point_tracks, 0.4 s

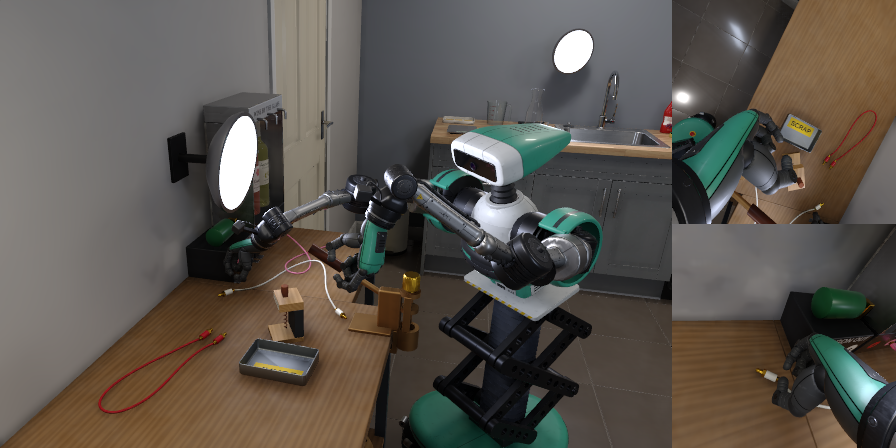R -277 150 1459, -26 95 15, -65 -29 70, 4, tips 17 32 104, 19 59 105, 6 43 73, -10 41 65, -21 40 58. L -10 89 1060, -77 36 53, -28 -93 22, 12, tips 18 -28 107, 17 -66 107, 6 -43 74, -10 -40 66, -21 -39 60. Base. Camera 720, 2 -93 -37
0: (242.8, 236.5, 1.441)
1: (234.6, 280.4, 1.451)
2: (229.9, 277.1, 1.468)
3: (0.017, 0.032, 0.104)
4: (0.019, 0.059, 0.105)
5: (0.006, 0.043, 0.073)
6: (-0.010, 0.041, 0.065)
7: (-0.021, 0.040, 0.058)
10: (379.4, 248.1, 0.996)
11: (327.4, 260.6, 1.064)
12: (332.0, 276.3, 1.057)
13: (0.018, -0.028, 0.107)
14: (0.017, -0.066, 0.107)
15: (0.006, -0.043, 0.074)
16: (-0.010, -0.040, 0.066)
17: (-0.021, -0.039, 0.060)
base: (0.000, 0.000, 0.000)

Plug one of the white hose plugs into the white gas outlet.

0: (239.5, 244.5, 1.450)
1: (232.2, 288.7, 1.457)
2: (226.0, 284.2, 1.480)
3: (0.017, 0.028, 0.106)
4: (0.018, 0.067, 0.108)
5: (0.006, 0.043, 0.075)
6: (-0.010, 0.041, 0.067)
7: (-0.021, 0.040, 0.059)
10: (379.4, 248.1, 0.996)
11: (327.3, 260.5, 1.064)
12: (331.9, 276.3, 1.057)
15: (0.006, -0.044, 0.074)
17: (-0.021, -0.039, 0.059)
